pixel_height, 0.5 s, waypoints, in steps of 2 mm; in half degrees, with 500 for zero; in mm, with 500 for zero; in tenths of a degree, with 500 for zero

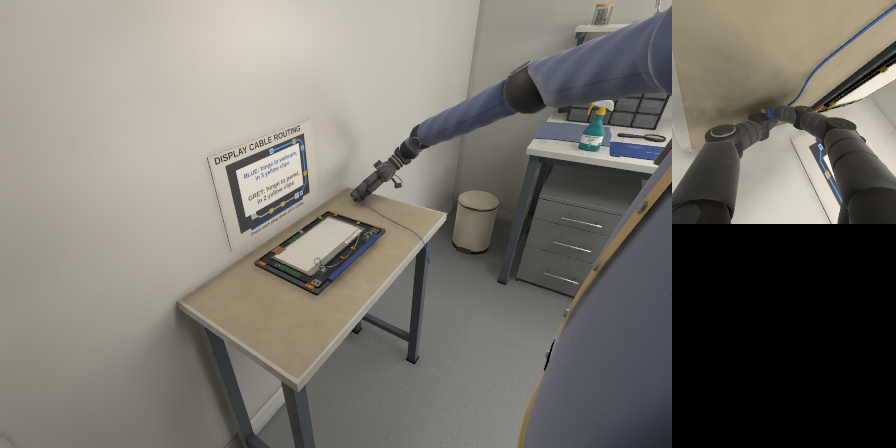R 55 618 1201, -77 58 -26, -6 -47 -88, 37, tips 0 -19 180, 15 -4 167, -15 84 179. Base. Camera 1468, -3 52 85, 100 5 0

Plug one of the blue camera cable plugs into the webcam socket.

R357196424500500499501t500499501i500500500m500500500 B500500500
